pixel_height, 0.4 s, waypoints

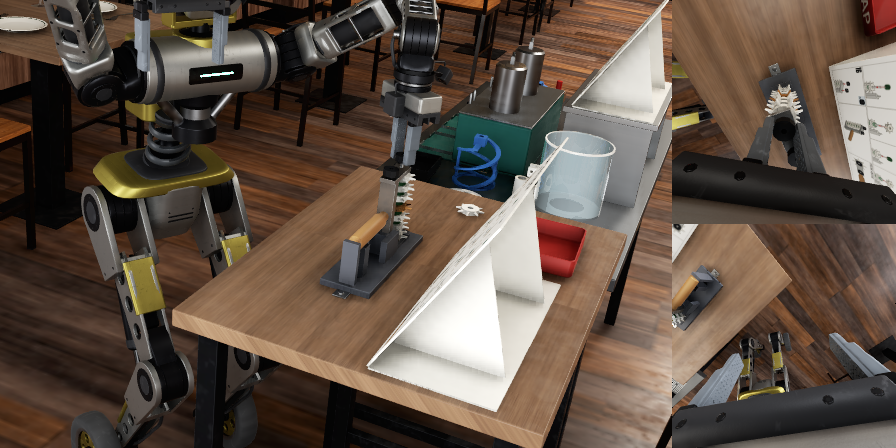R -188 376 1325, 0 100 0, -80 0 -60, 110. L 173 564 1519, 0 100 0, 54 0 -84, 26. Base. Camera 741, 4 42 91, 100 -10 0

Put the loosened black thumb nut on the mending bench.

R181057365 L397136209500531500488 B500500500
